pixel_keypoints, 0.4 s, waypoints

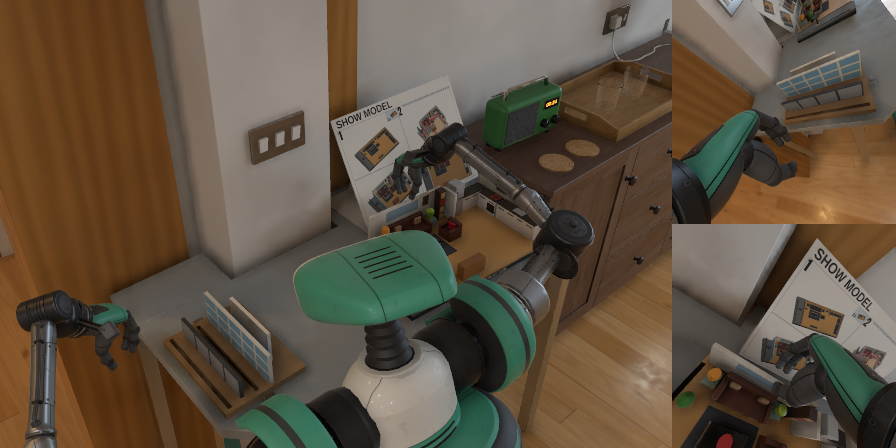R 174 -80 1686, -1 79 61, -58 -50 64, 19, tips 15 30 124, 24 64 126, 6 64 125, -10 40 61, -22 40 55. L -392 236 1249, 2 81 59, -38 55 -74, 32, tips 15 -23 125, 24 -70 126, 7 -70 125, -10 -40 66, -21 -39 60. Base. Camera 1070, -1 -80 -59

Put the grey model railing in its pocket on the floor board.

R573383498576453496563439499t500500500i500500500m500499500r500500503l501498504 L271620500t500500500m500500500r500500500l500500500 B500500500
